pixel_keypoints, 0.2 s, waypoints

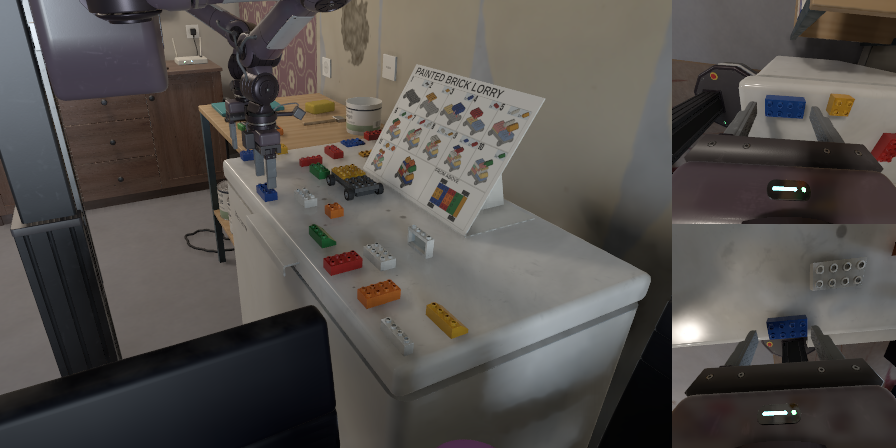R -165 -111 1141, 0 89 46, 43 42 -80, 77. L -244 -232 1375, 0 89 46, 90 -19 38, 77. Base. Camera 475, 0 -89 -46

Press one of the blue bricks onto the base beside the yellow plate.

R426355499423418499436440499 L410315499 B500500500
